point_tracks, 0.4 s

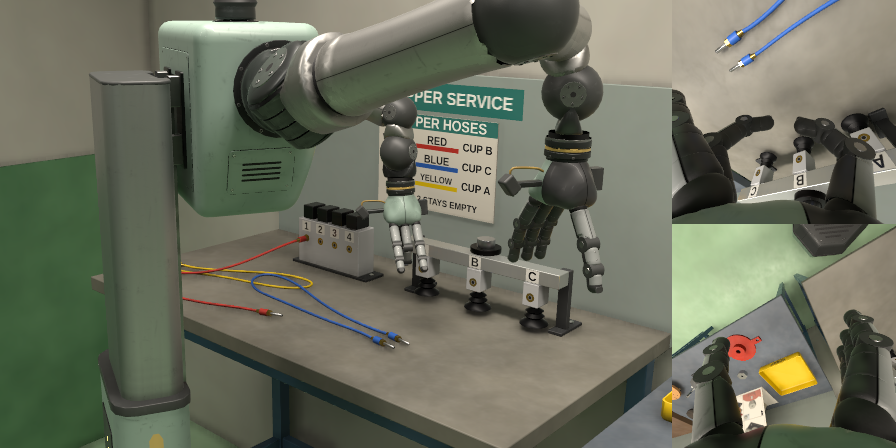R 304 55 1107, 0 97 25, -37 -24 90, 126, tips 0 -75 145, 23 74 147, 0 74 147, -23 74 147. L 144 82 1696, 7 99 15, -8 -15 99, 21, tips 0 20 129, 23 -103 129, 0 -18 131, -23 -101 130. Base. Camera 645, 0 -97 -25
0: (564.4, 176.9, 1.077)
1: (592.9, 279.2, 1.042)
2: (526.5, 249.0, 1.173)
3: (0.000, -0.075, 0.145)
4: (0.023, 0.074, 0.147)
5: (0.000, 0.074, 0.147)
6: (-0.023, 0.074, 0.147)
10: (400.6, 205.6, 1.678)
11: (402.1, 260.5, 1.716)
12: (405.2, 264.3, 1.676)
13: (0.000, 0.020, 0.129)
14: (0.023, -0.103, 0.129)
15: (0.000, -0.018, 0.131)
16: (-0.023, -0.101, 0.130)
base: (0.000, 0.000, 0.000)

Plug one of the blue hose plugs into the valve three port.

0: (564.4, 176.9, 1.077)
1: (593.0, 279.1, 1.042)
2: (526.6, 249.1, 1.173)
10: (398.6, 228.0, 1.655)
11: (402.4, 283.8, 1.689)
12: (395.9, 287.7, 1.651)
14: (0.023, -0.102, 0.130)
15: (0.000, -0.018, 0.130)
16: (-0.023, -0.102, 0.129)
